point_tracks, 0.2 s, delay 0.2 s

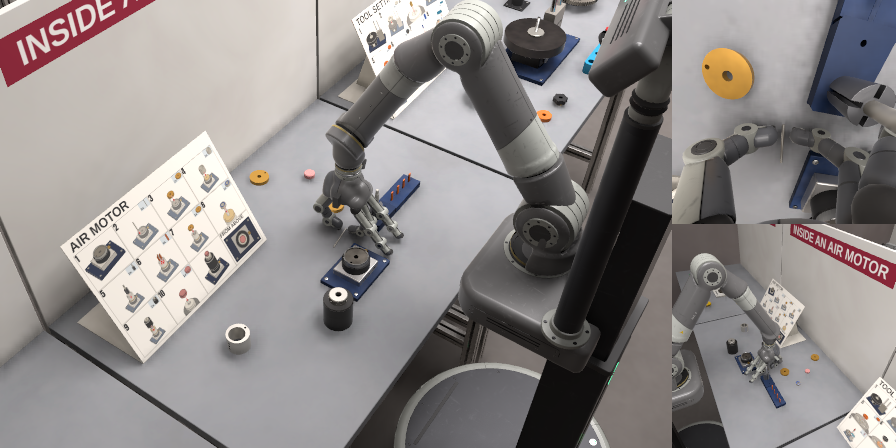R 22 12 1822, -3 73 69, 90 31 -30, 14, tips 0 -20 158, 30 125 157, 0 17 160, -30 123 159. Base. Camera 1311, 1 -70 -71
0: (346.0, 190.4, 1.739)
1: (337.8, 225.8, 1.827)
2: (350.5, 230.3, 1.817)
3: (0.000, -0.020, 0.158)
4: (0.030, 0.125, 0.157)
5: (0.000, 0.017, 0.160)
6: (-0.030, 0.123, 0.159)
base: (0.000, 0.000, 0.000)

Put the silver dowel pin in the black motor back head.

0: (345.8, 192.2, 1.743)
1: (337.5, 227.4, 1.831)
2: (350.4, 232.0, 1.821)
3: (0.000, -0.019, 0.157)
5: (0.000, 0.018, 0.160)
6: (-0.030, 0.125, 0.156)
